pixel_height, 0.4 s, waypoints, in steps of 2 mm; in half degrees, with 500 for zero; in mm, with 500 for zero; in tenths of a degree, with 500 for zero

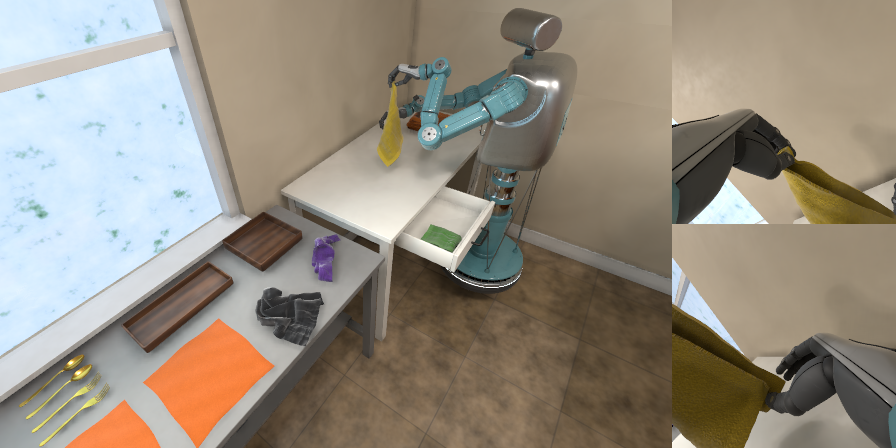R 227 777 1656, -37 36 -85, -92 0 40, 31, tips 15 24 124, 21 69 126, 4 70 125. L 232 547 1577, -55 79 25, 73 61 -32, 0, tips 16 -47 121, 22 -54 125, 4 -54 124. Base. Camera 1759, -3 65 76, 100 4 0

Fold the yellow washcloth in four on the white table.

R386125490500500500480t501514497i499490498m500494499 L392084606t504470482i497525487m501511494
